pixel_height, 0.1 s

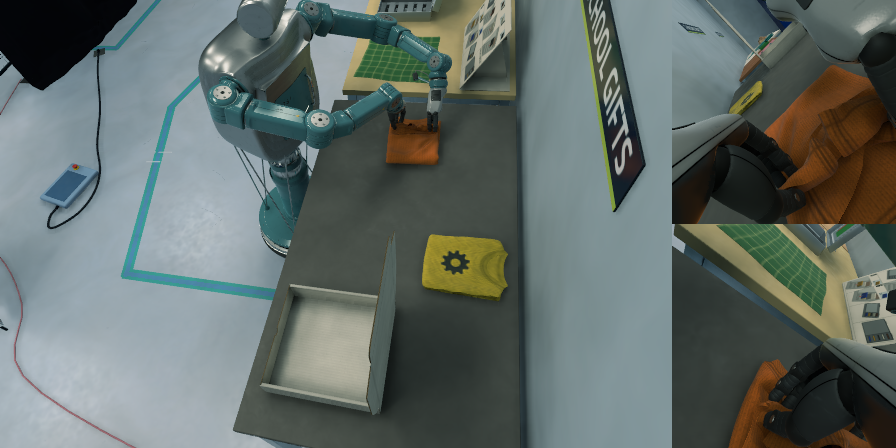R 69 1191 1261, -5 99 -9, 45 10 89, 9, tips 15 35 124, 22 59 126, 4 59 125. L 199 1191 1231, -2 99 -16, 15 16 98, 12, tips 15 -32 124, 22 -58 126, 4 -60 125. Base. Camera 1230, -11 82 57, 99 13 0

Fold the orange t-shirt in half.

R396122039513500494525t500488500i499512499m500512500 L431123038512500498523t500510500i499486499m500488500 B500500500
